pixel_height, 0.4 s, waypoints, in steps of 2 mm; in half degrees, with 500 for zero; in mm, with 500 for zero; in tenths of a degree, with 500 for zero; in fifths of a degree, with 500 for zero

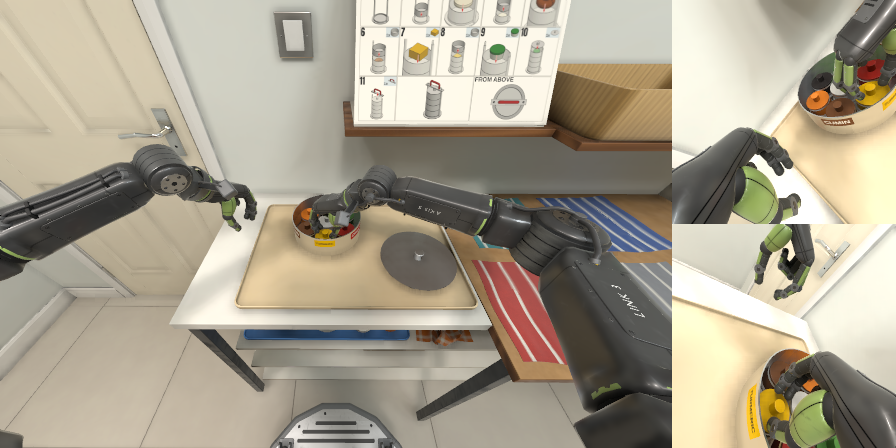R -29 435 435, -8 99 6, -84 -10 53, 28, tips 15 25 125, 24 68 126, 6 68 126, -10 41 65, -21 39 59. L -235 385 421, -1 100 -1, -34 -1 -94, 29, tips 15 -25 124, 24 -69 125, 7 -69 125, -10 -41 65, -21 -39 59. Base. Head 0 43. Camera 1282, 0 68 73, 100 0 0

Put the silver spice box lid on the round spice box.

R324226432500500500499t500500500i500500500m500500500r500499501l500501500 L242220449500500500501t500500500i500501500m500500500r500500500l500500500 B500500500
